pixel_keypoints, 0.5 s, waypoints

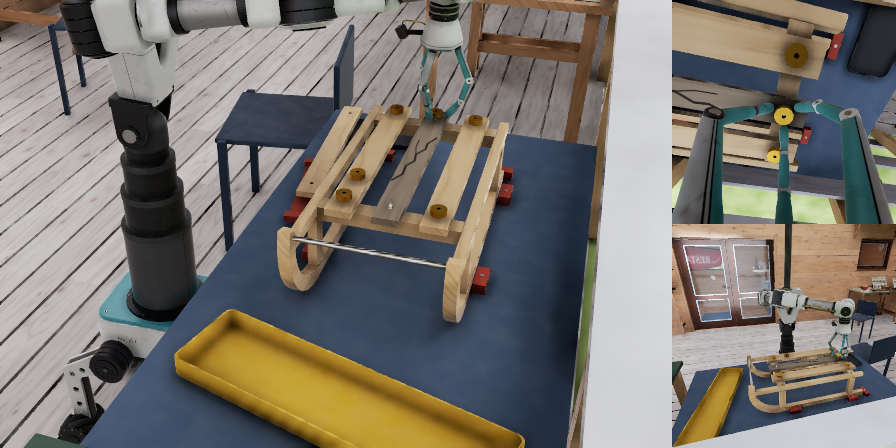R 212 -239 1694, 0 84 54, 60 -43 67, 37, tips 0 -25 199, 22 12 199, -21 13 199. Base. Camera 907, 1 -84 -54

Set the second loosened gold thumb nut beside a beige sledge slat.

R603250500593337501603325499t500503500i496498500m504498500 B500500500
